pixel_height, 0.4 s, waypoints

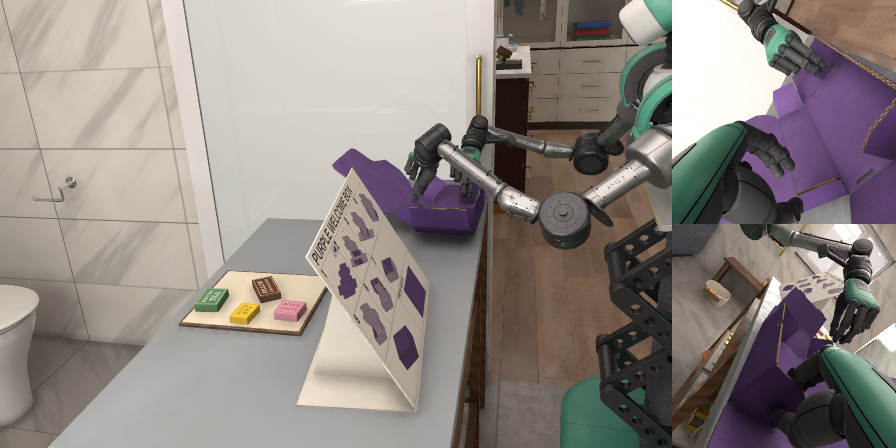R 319 611 1666, -22 92 -32, -30 -38 -88, 0, tips 14 40 123, 23 51 125, 7 52 126, -10 43 56, -22 42 50. L 163 534 1486, -35 90 25, -32 13 -94, 28, tips 15 -25 124, 23 -69 126, 6 -68 125, -10 -40 66, -21 -39 60. Base. Camera 645, -3 38 93, 100 8 0

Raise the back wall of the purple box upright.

R466194030500500500500t504523490i495481490m497486491r500500499l500500500 L416193107500500501499t500498500i500503500m500501500r500500500l500500500 B500500500
